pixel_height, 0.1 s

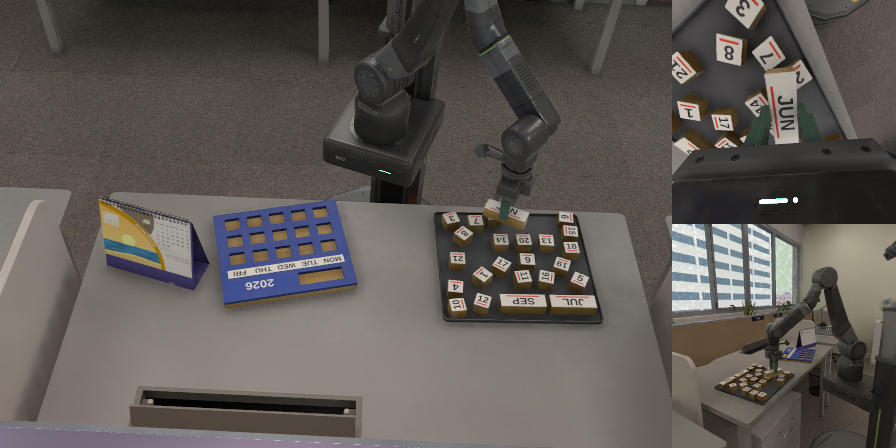R 411 1360 1253, 1 100 0, 47 -1 88, 32. Base. Camera 1448, 1 75 66, 100 -1 0

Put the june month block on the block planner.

R480213095501540500468 B500500500
